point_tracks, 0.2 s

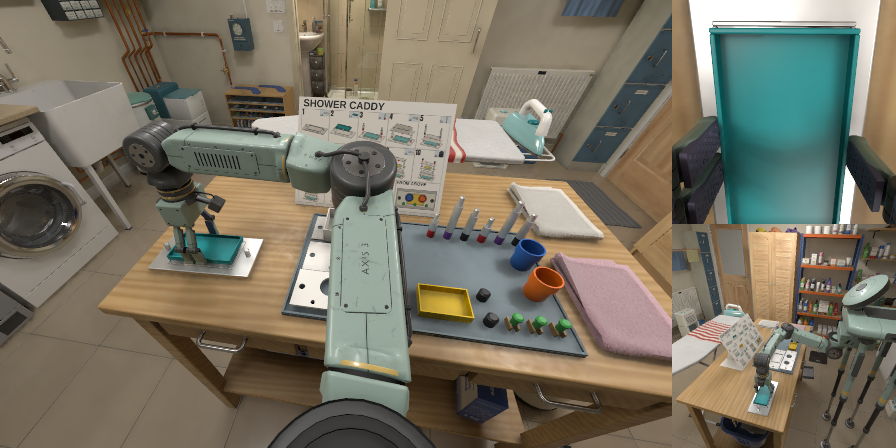R -310 48 616, 0 74 67, 10 -67 74, 79. Base. Head 8 42. Camera 492, 0 -74 -68
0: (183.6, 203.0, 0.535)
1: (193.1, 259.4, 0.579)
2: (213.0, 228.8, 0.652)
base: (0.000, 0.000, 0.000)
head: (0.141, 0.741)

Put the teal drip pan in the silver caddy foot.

0: (184.6, 205.4, 0.539)
1: (195.1, 259.6, 0.586)
2: (212.8, 232.0, 0.652)
head: (0.142, 0.741)
